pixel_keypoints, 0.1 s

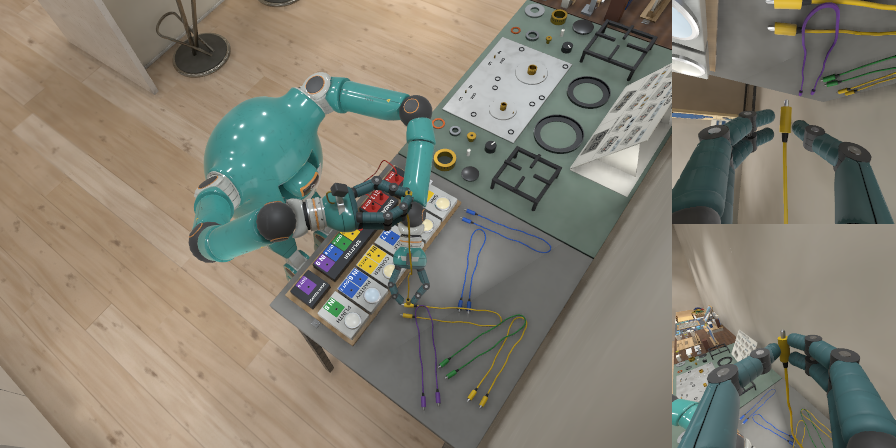R 122 -47 931, 98 -18 5, 19 85 -49, 6, tips 0 -12 145, 12 12 146, -12 12 146. L 199 207 1406, -4 100 8, 98 5 -20, 19, tips 0 18 144, 12 -18 146, -12 -18 145. Base. Camera 1475, -13 -47 -87

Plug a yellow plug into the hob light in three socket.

R501478500564453498567467502t500515493i500486494m500487495 L572546500579611499562609501t500504502i500498501m500498501 B500500500
